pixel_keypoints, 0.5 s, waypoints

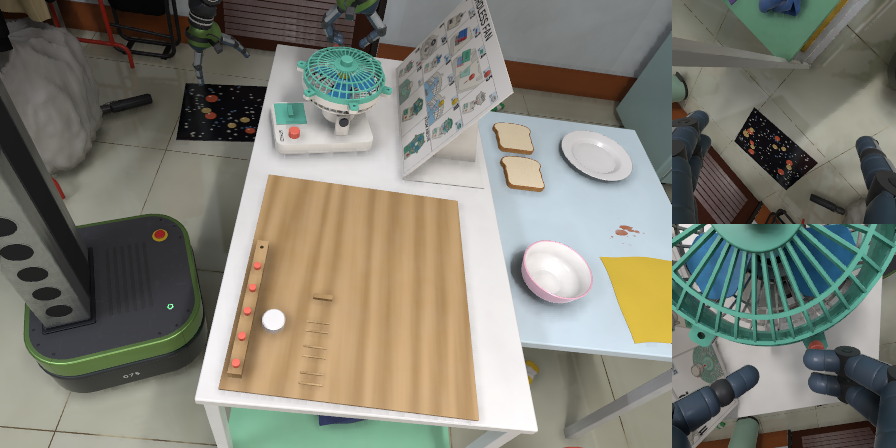R 32 -409 1099, -12 61 79, -98 -19 0, 36, tips 0 -28 129, 12 23 128, -12 26 130. L -321 -446 1354, 21 41 89, -80 59 -8, 126, tips 0 75 145, 12 -74 147, -12 -74 147. Base. Camera 1578, 11 -61 -79

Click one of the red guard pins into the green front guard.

R517166508523245507495237507t500500500i500517510m500499500 L367215500365285500407241500i500500500m500500500 B500500500
